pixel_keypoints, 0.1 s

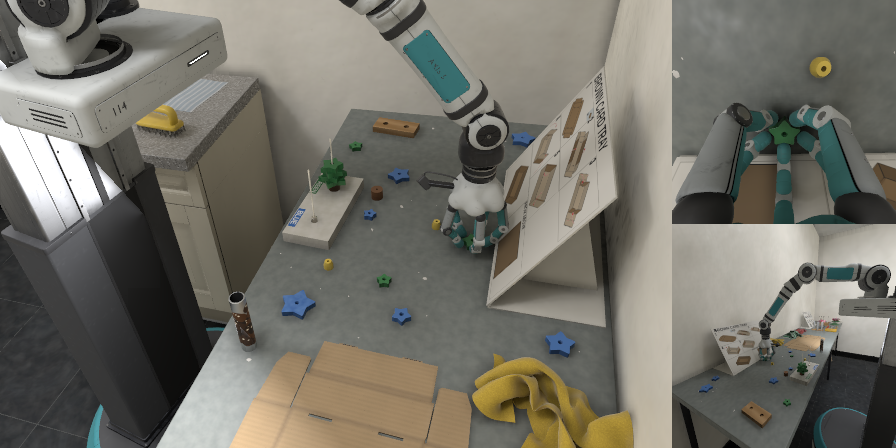R 264 27 1117, 7 77 64, 95 -24 19, 35, tips 0 -25 146, 23 -7 146, 15 20 146, -15 20 147, -23 -8 147. Base. Camera 1568, -7 -77 -64

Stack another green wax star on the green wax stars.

R639447502623525502645516501t500502500i498501500m498498500r502497500l503501500 B500500500
